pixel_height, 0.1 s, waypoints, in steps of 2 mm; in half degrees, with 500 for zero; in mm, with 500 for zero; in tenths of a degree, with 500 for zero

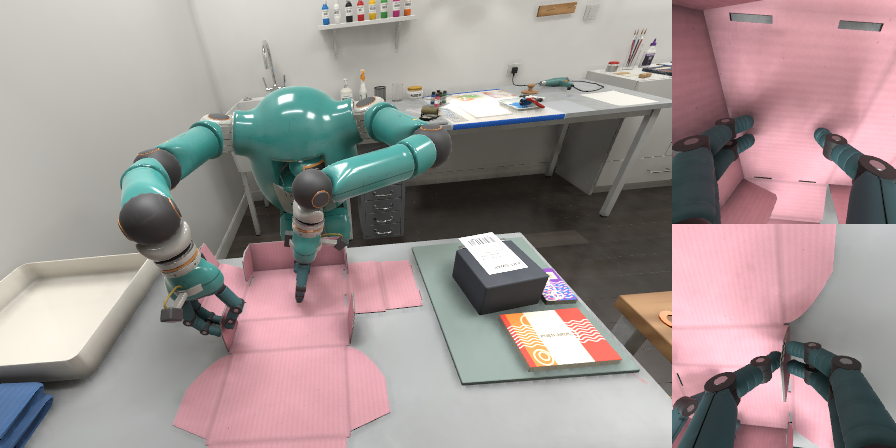R -245 437 351, 13 99 1, -99 13 -1, 2, tips 0 -9 143, 12 10 145, -12 10 145. L -123 472 482, -25 97 3, 2 4 -100, 65, tips 0 42 145, 12 -41 146, -12 -40 147. Base. Camera 1293, -5 56 83, 100 9 0

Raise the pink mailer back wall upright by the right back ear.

R222326426500500505498t500518491i500485494m500485494 L301285402500500500502t500503501i500502501m500500500 B500500500
